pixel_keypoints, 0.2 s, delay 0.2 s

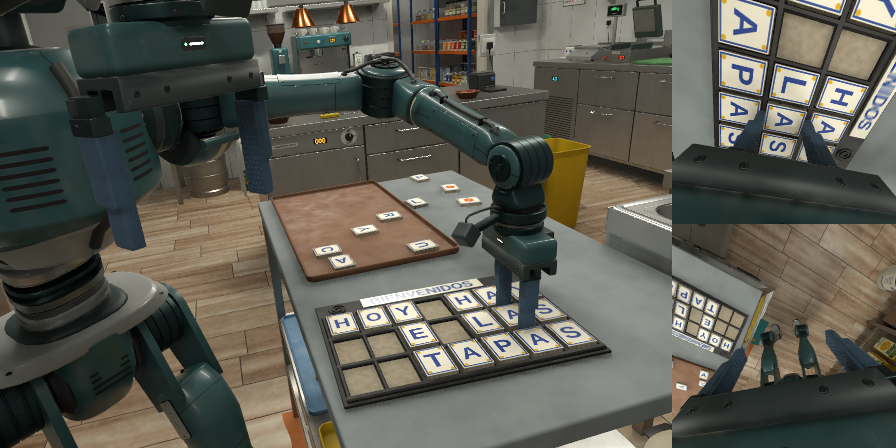R -98 -17 355, 9 93 36, -58 34 -74, 110. L 251 117 683, 10 93 35, -19 -33 93, 51. Base. Camera 404, -9 -93 -36

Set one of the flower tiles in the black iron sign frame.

L679503499662600508693644489 B500500500
